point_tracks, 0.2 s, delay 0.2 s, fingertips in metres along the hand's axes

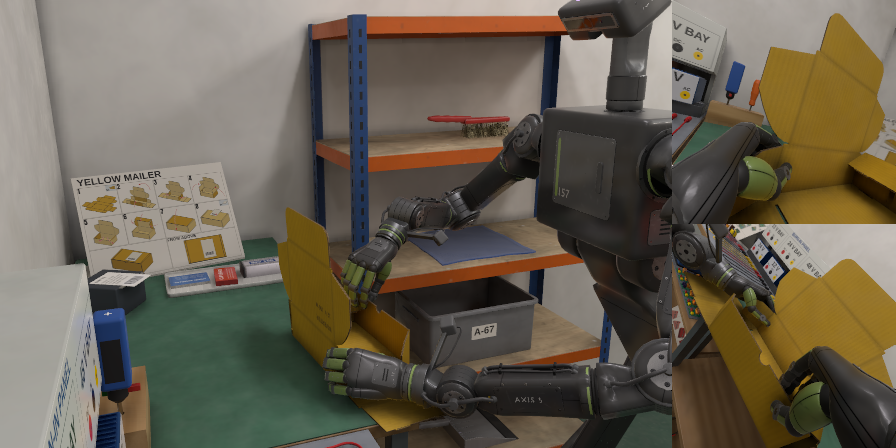R 60 162 1242, -26 96 9, -52 -6 -85, 12, tips 16 33 123, 20 56 124, 4 64 126, -13 58 123, -27 59 109. L 7 243 1057, -53 15 84, 82 32 46, 0, tips 18 -52 119, 20 -65 125, 5 -58 124, -12 -55 121, -27 -60 109. Base. Camera 556, -3 -96 -27
0: (379.6, 246.0, 1.231)
1: (367.5, 300.9, 1.256)
2: (360.1, 301.7, 1.229)
3 thumb: (0.016, 0.033, 0.123)
4 index: (0.020, 0.056, 0.124)
5 middle: (0.004, 0.064, 0.126)
6 ring: (-0.013, 0.058, 0.123)
7 little: (-0.027, 0.059, 0.109)
10: (379.1, 364.0, 0.957)
11: (343.7, 361.7, 1.062)
12: (334.4, 359.2, 1.053)
13 thumb: (0.018, -0.052, 0.119)
14 index: (0.020, -0.065, 0.125)
15 middle: (0.005, -0.058, 0.124)
16 ring: (-0.012, -0.055, 0.121)
17 little: (-0.027, -0.060, 0.109)
base: (0.000, 0.000, 0.000)

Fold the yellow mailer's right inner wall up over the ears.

0: (379.0, 248.4, 1.233)
1: (367.2, 303.2, 1.258)
2: (359.6, 304.1, 1.230)
3 thumb: (0.015, 0.030, 0.124)
4 index: (0.021, 0.057, 0.125)
5 middle: (0.004, 0.061, 0.125)
6 ring: (-0.013, 0.056, 0.121)
7 little: (-0.027, 0.057, 0.109)
10: (379.1, 364.3, 0.959)
11: (344.2, 361.8, 1.064)
12: (334.8, 359.4, 1.055)
13 thumb: (0.010, -0.071, 0.107)
14 index: (0.020, -0.041, 0.115)
15 middle: (0.005, -0.047, 0.118)
16 ring: (-0.012, -0.056, 0.121)
base: (0.000, 0.000, -0.001)
